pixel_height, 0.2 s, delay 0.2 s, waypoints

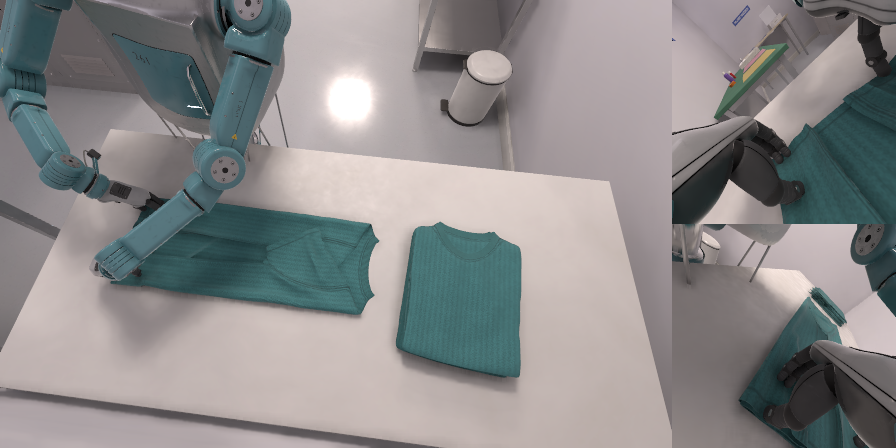R -519 842 406, 1 100 0, 99 -1 -16, 38, tips 15 20 124, 21 73 125, 5 73 125. L -542 841 220, -1 100 -1, 100 1 -7, 38, tips 15 -20 124, 21 -73 125, 4 -73 125. Base. Camera 860, 1 92 40, 100 -1 0

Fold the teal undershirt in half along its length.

R151209016500501500499t501501500i500501500m499501500 L126272015500499500500t500500500i500501500m500500500 B500501500
